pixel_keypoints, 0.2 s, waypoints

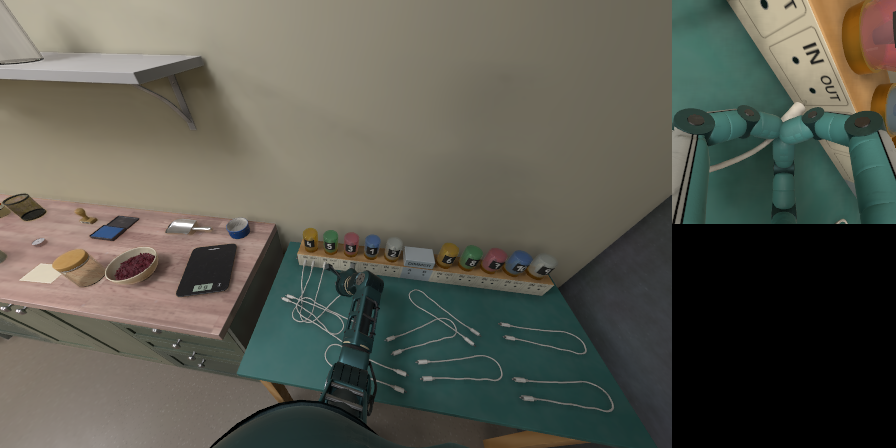R 62 204 898, 13 1 99, 91 -39 -12, 1, tips 0 -10 137, 4 2 134, -10 5 137. Base. Head -23 43. Camera 801, 0 -73 -68

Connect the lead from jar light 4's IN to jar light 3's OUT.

R514584505511576505518573504t500516486i484491485m520488480 B500500500
